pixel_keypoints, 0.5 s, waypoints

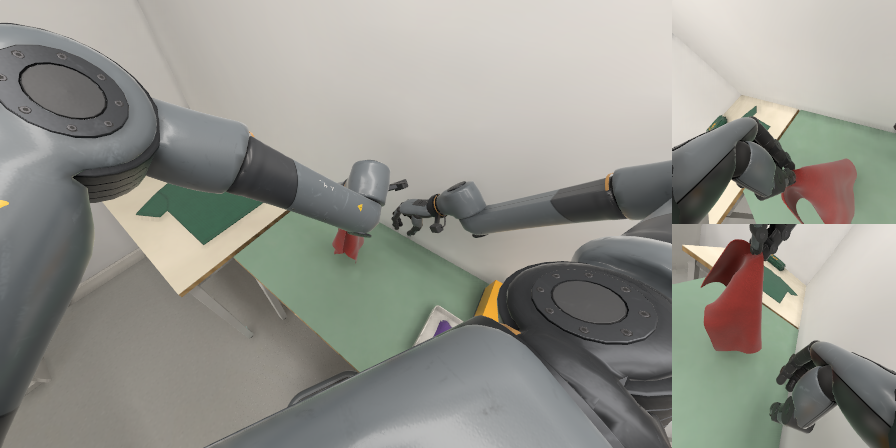R 221 14 726, 0 64 77, -69 -56 47, 25, tips 17 26 123, 25 68 125, 6 68 124, -13 40 67. L 28 -30 624, 0 63 77, 45 69 -57, 0, tips 18 -37 123, 24 -50 125, 6 -42 122, -14 -43 56. Base. Camera 739, 0 -63 -78

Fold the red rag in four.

R576466500574512497560498503t500500500i500501500m500500500r500500500 L511432501511486501507479501t503473487i499517492m500507494r500500500
